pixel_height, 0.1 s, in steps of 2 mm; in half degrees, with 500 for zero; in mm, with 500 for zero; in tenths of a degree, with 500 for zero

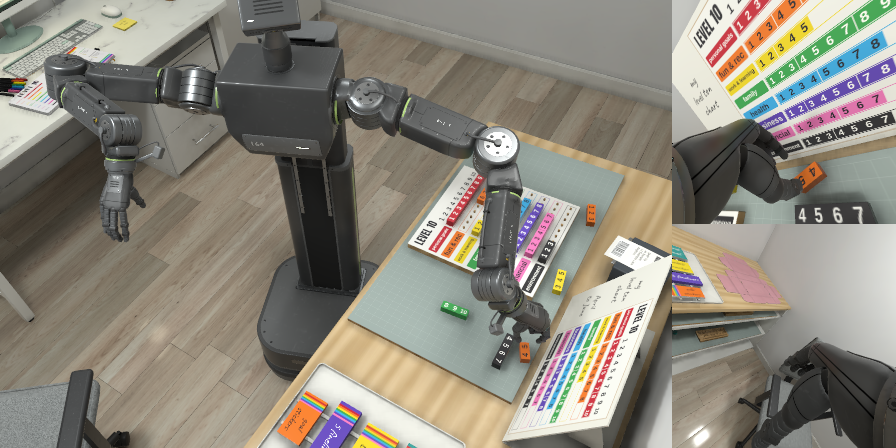R -522 975 908, 0 100 0, -21 0 -98, 81, tips 13 -10 103, 18 89 104, 3 90 105, -11 90 102, -24 88 86. L 334 1205 706, 0 100 0, -99 0 12, 17, tips 13 -18 105, 12 -60 105, 6 -36 62, -8 -34 55, -18 -33 49. Base. Camera 2099, -6 75 66, 100 8 0

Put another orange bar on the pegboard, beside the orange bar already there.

R132220562t500500500 L527343437500500500499t500500500i500500500m500500500r500501500l500500500 B500500500
